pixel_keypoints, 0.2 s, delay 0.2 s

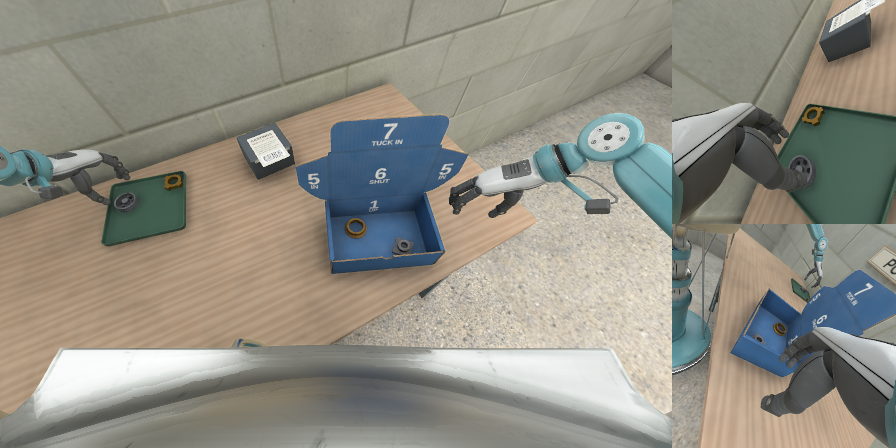R 294 -29 560, -2 50 87, -98 -16 7, 60, tips 15 10 124, 21 84 126, 4 85 125. L -532 -88 636, 1 47 88, -19 87 -46, 59, tips 15 -10 125, 21 -84 126, 4 -84 125. Base. Head 0 60. Camera 594, 0 -50 -87

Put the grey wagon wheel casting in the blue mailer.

R671421500659482500617473500t500500500i500500499m500500500 L226389508261464504280421510t500500500i500500500m500499500 B500500500 E499500
